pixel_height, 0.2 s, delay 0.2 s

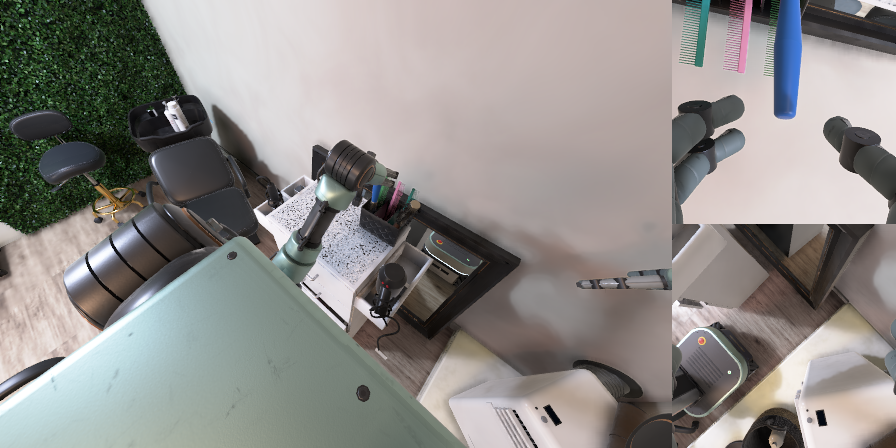R 590 476 201, -19 92 35, 98 15 13, 126, tips 0 -75 146, 12 74 147, -12 74 147. L 108 431 493, 36 66 66, -88 1 47, 49, tips 0 34 145, 12 -32 147, -12 -33 146. Camera 699, 0 80 60, 100 0 0

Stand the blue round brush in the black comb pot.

R613281223 L388143320503495496501t500499500i500499500m500500500
